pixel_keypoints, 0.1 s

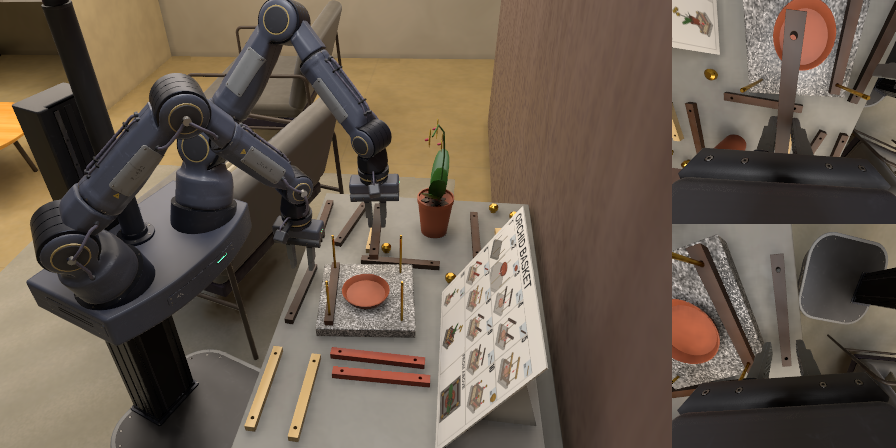R -80 95 1332, 5 81 59, -97 -11 24, 34. L 98 -6 1331, 10 80 59, -99 1 15, 19. Base. Camera 937, -6 -80 -59

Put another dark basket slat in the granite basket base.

R461498501476560501455556501 L545441453542507454551507456
